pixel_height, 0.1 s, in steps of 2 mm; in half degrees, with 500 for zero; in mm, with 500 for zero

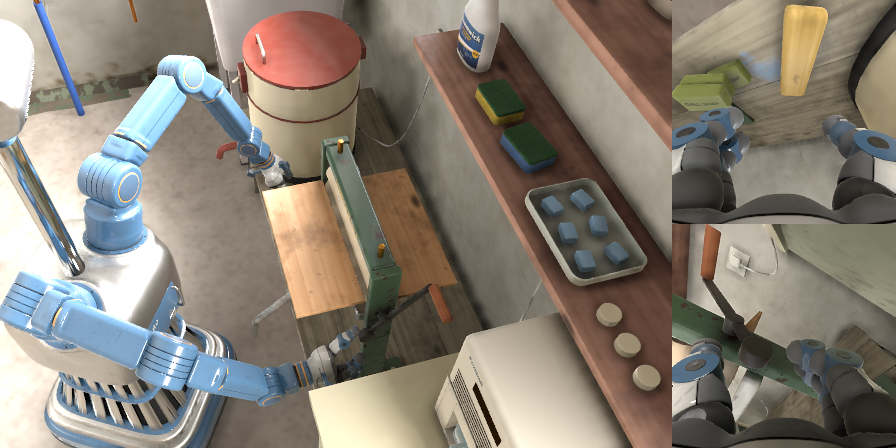R 86 1409 654, 94 -8 33, 21 91 -37, 66, tips 0 -72 116, 6 12 112, -16 21 117. L -115 1584 1319, 47 88 -2, 5 0 100, 73, tips 0 49 116, 15 -47 118, -16 -47 117. Camera 2163, 2 80 59, 100 -3 0

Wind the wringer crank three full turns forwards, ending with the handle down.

R351363355500500496501t500500500i501500500m500500500 L286184289500500500501t500501500i500499500m500500500
